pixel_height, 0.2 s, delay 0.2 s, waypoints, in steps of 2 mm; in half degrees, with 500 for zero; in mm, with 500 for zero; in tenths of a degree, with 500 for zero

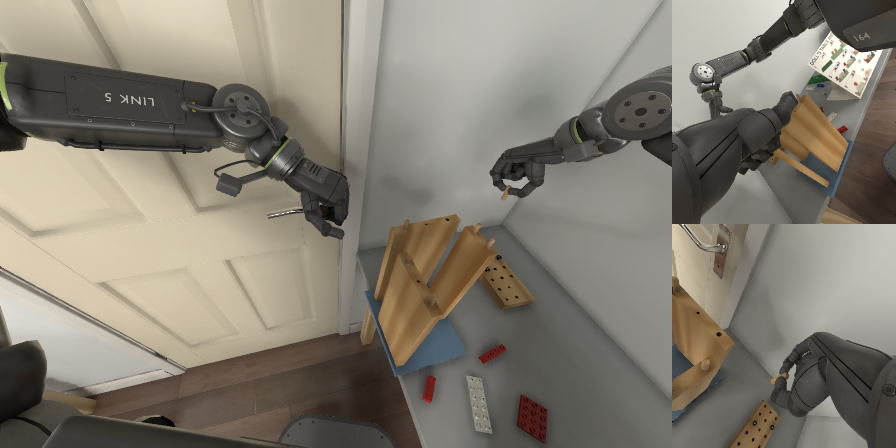R 319 294 355, 2 99 -11, -40 11 91, 0, tips 15 29 90, 16 45 92, 5 37 54, -8 36 48, -18 34 44. L -4 293 264, 19 98 -6, -94 20 28, 0, tips 61 -72 58, 17 -35 53, 4 -34 53, -8 -31 49, -18 -31 46. Base. Camera 1400, 0 73 68, 100 0 0

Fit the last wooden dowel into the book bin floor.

R456201549511511501501t501503499i500496498m500500500r500500499l500500500 L333227553500501499500t500500501m500500500r500500500l500500500 B500500500
